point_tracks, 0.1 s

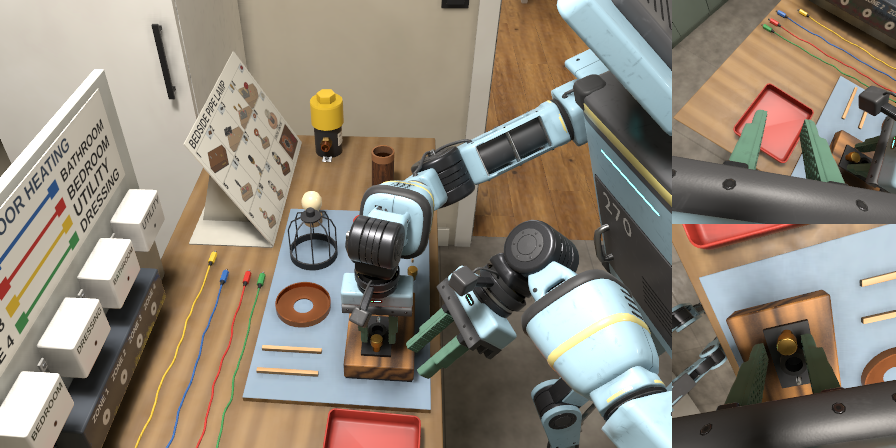R 71 186 1071, 6 77 64, -99 -3 13, 35. L 117 178 854, -66 67 34, -24 -61 75, 35. Base. Camera 927, -4 -77 -64
0: (376.3, 283.0, 0.994)
1: (393.8, 334.2, 1.067)
2: (361.0, 332.4, 1.074)
10: (487.7, 298.5, 0.814)
11: (415.0, 339.6, 0.875)
12: (429.0, 371.1, 0.834)
base: (0.000, 0.000, 0.000)

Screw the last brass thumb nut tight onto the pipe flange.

0: (379.6, 263.9, 0.991)
1: (396.3, 312.4, 1.071)
2: (364.3, 318.5, 1.065)
10: (487.8, 298.5, 0.814)
11: (415.1, 339.6, 0.875)
12: (429.2, 371.1, 0.834)
